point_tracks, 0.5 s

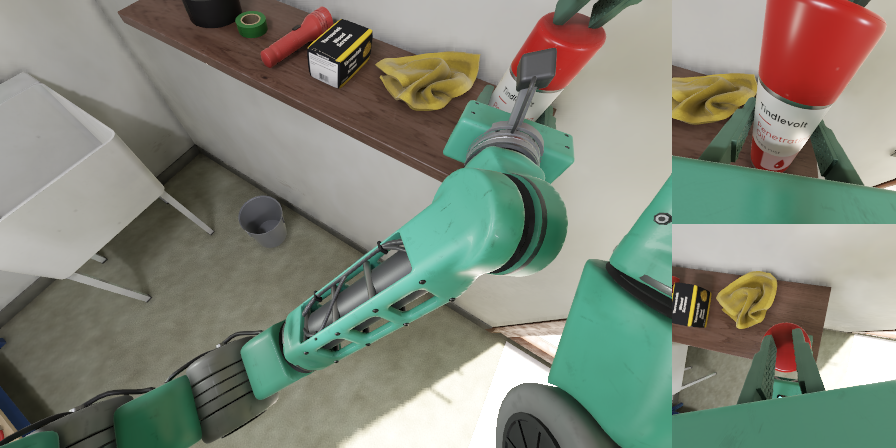R 238 -205 257, 9 -7 99, 98 16 -8, 22. L 241 -162 350, 48 -67 57, 87 45 -21, 65. Base. Camera 1533, 0 -43 -91
0: (761.0, -146.9, 0.138)
1: (551.9, 14.3, 0.259)
2: (597.1, 18.5, 0.255)
10: (502.5, 147.9, 0.282)
11: (545.3, 114.7, 0.341)
12: (481.6, 92.5, 0.359)
base: (0.000, 0.000, 0.000)

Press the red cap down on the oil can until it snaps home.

0: (756.8, -137.2, 0.138)
1: (550.4, 17.9, 0.259)
2: (595.5, 22.1, 0.256)
10: (501.5, 150.2, 0.282)
11: (538.7, 114.4, 0.343)
12: (486.4, 96.0, 0.357)
